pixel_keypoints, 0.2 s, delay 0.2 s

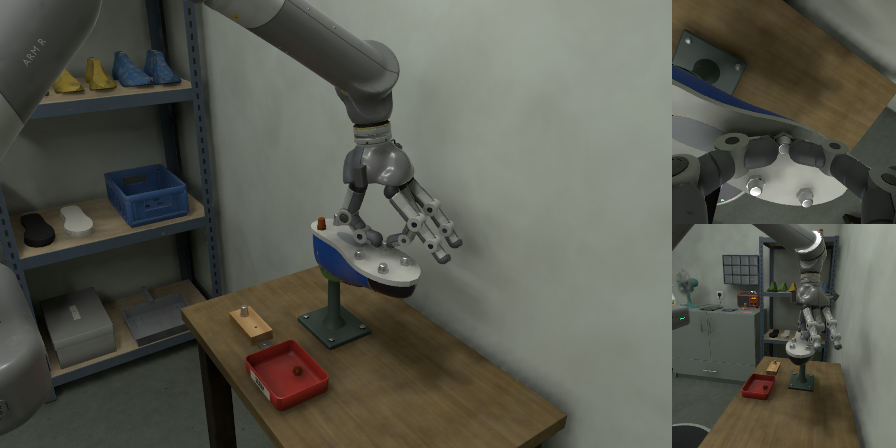R 83 34 937, 13 93 34, 87 5 -50, 8, tips 0 -17 159, 30 110 168, 0 14 160, -30 110 169. Camera 644, 0 -91 -41

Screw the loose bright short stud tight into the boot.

R548424510546527502549532496t500518488i500487507m500471480r500494504
